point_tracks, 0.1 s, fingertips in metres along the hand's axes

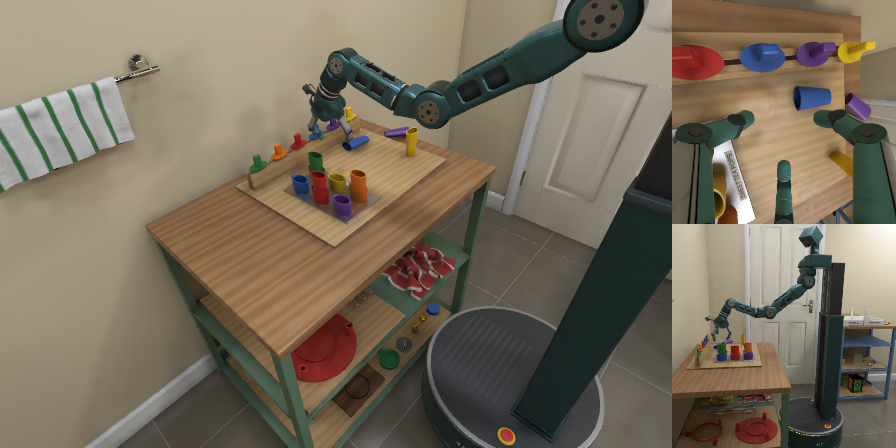R 1 -284 1195, 21 43 88, 95 -29 -9, 79, tips 0 -48 153, 41 24 153, -42 24 152. Base. Camera 679, -6 -76 -65
0: (326.2, 102.1, 1.090)
1: (320.0, 134.9, 1.199)
2: (351.0, 124.7, 1.190)
3 thumb: (0.000, -0.048, 0.153)
4 index: (0.041, 0.024, 0.153)
5 middle: (-0.042, 0.024, 0.152)
base: (0.000, 0.000, 0.000)

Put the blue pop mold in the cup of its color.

0: (331.9, 104.3, 1.121)
1: (327.4, 131.4, 1.240)
2: (357.6, 120.7, 1.222)
4 index: (0.042, 0.024, 0.153)
5 middle: (-0.043, 0.024, 0.152)
